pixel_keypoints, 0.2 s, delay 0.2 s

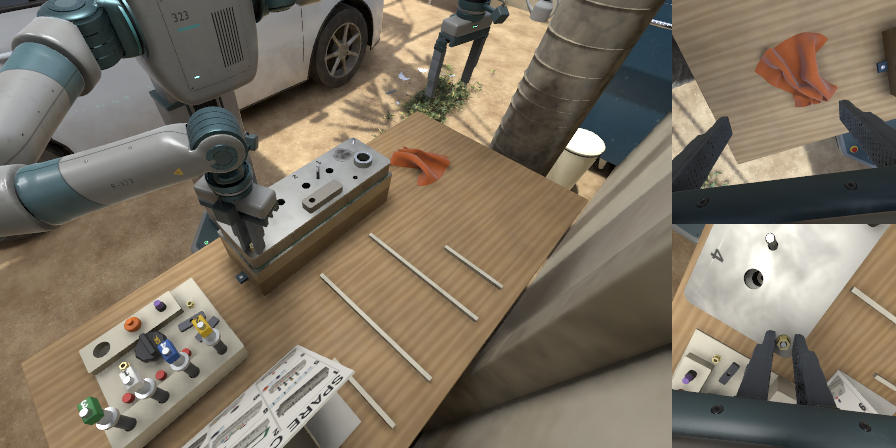R -169 42 638, -2 61 80, 93 30 -21, 21. L 309 -383 861, -1 61 79, -83 43 -35, 128. Base. Camera 1482, 1 -61 -79

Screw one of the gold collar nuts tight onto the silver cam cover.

R404471500407535481425521519 L625221499591302499629280499 B500500500
